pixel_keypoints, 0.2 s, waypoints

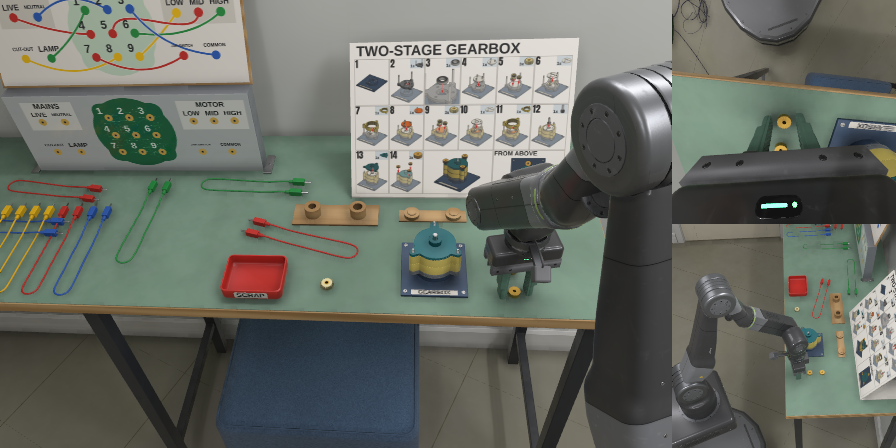R 305 111 1042, 8 69 72, -99 12 -1, 33. Base. Camera 861, -8 -70 -71

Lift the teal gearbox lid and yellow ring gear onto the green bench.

R687525500690592500662598500 B501500500
